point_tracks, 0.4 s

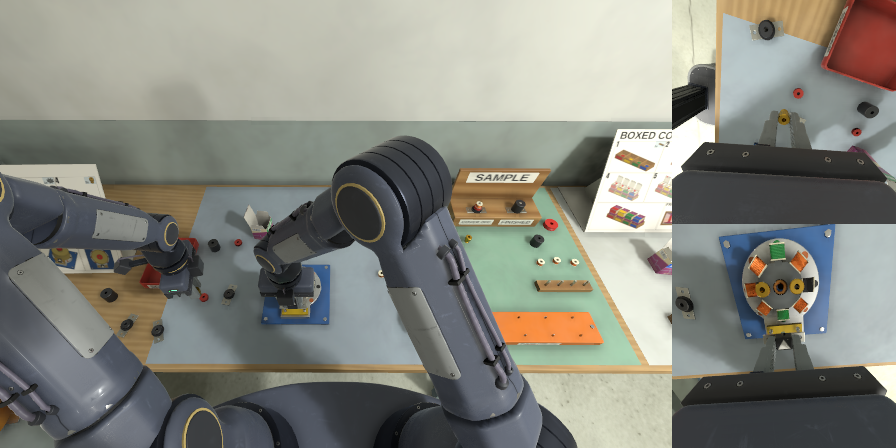R -102 181 752, 0 61 79, 100 0 0, 23. L -328 151 748, 0 61 79, -18 -78 60, 17. Base. Head 0 52. Camera 1590, 0 -61 -79
0: (285.0, 275.6, 0.658)
1: (282.0, 300.6, 0.752)
2: (300.5, 300.6, 0.752)
10: (173.3, 261.4, 0.653)
11: (194.4, 281.2, 0.759)
12: (193.0, 295.4, 0.737)
base: (0.000, 0.000, 0.000)
head: (0.001, 0.908)

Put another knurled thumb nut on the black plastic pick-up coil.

0: (285.6, 276.5, 0.663)
1: (284.5, 301.2, 0.757)
2: (298.9, 301.2, 0.758)
10: (173.6, 261.0, 0.653)
11: (194.4, 282.5, 0.757)
12: (193.3, 293.5, 0.740)
